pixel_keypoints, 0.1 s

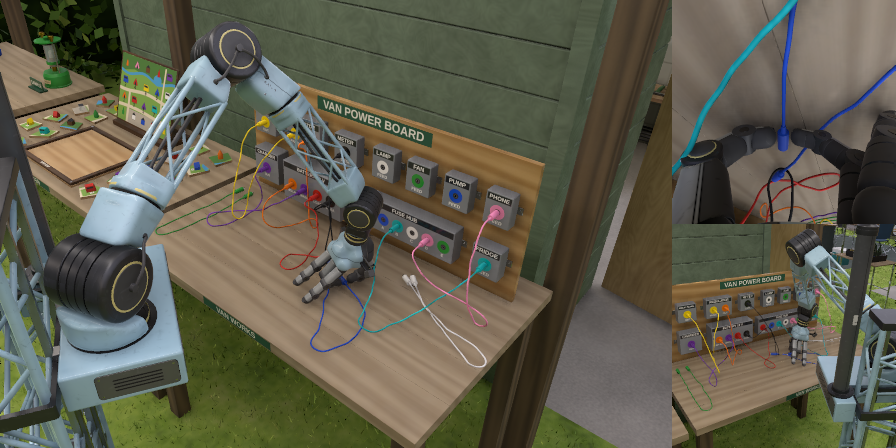R 20 158 1559, -16 71 69, -90 18 -40, 17, tips 0 -22 157, 30 121 160, 0 19 160, -30 123 158. Base. Camera 985, 1 -84 -54

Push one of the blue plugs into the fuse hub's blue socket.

R514542501510585499501588502t500502501i500504496m500495500r500502498 B500500500
